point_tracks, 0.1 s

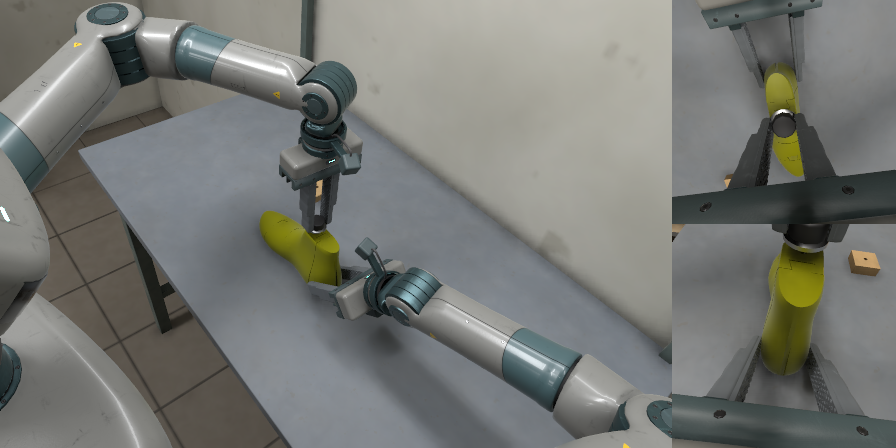R -14 107 963, -51 0 86, 79 -40 46, 56. L -34 -8 898, -8 68 73, -81 38 -44, 28. Base. Camera 803, 8 -68 -73
0: (362.4, 286.3, 0.860)
1: (311.3, 288.4, 0.946)
2: (343.1, 270.3, 0.981)
10: (319.8, 167.0, 0.811)
11: (304.6, 223.5, 0.888)
12: (326.9, 213.3, 0.909)
base: (0.000, 0.000, 0.000)

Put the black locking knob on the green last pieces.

0: (362.4, 286.3, 0.860)
1: (313.5, 287.1, 0.948)
2: (341.1, 271.5, 0.978)
10: (319.5, 170.2, 0.816)
11: (306.8, 225.1, 0.895)
12: (324.5, 216.9, 0.912)
